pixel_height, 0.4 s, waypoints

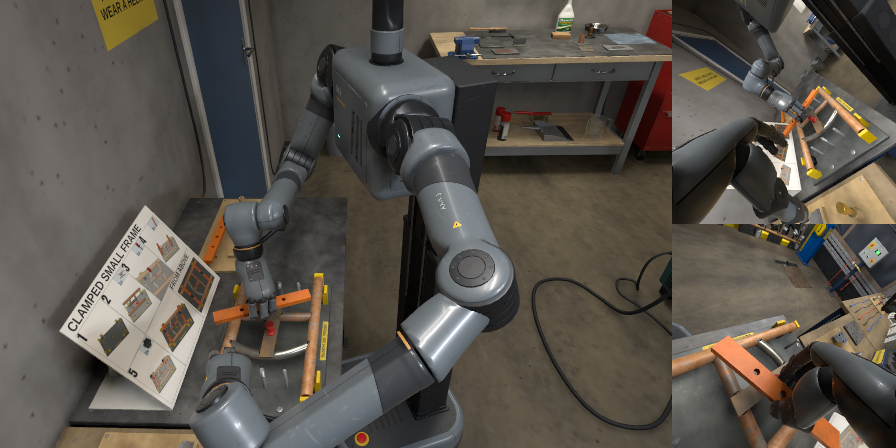R -199 779 740, -16 97 20, 36 25 -90, 22, tips 17 29 123, 25 67 125, 6 67 125, -14 66 121. L -195 665 426, -29 94 18, 9 21 -97, 80, tips 17 1 124, 28 -95 125, 6 -95 125, -17 -95 121. Base. Camera 912, -2 60 80, 100 3 0

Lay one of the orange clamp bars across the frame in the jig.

R260351124499540501485t505538482i498477492m500484493r500493498 L231395248500500500499t500500499i500500500m500500500r500500500 B500500500
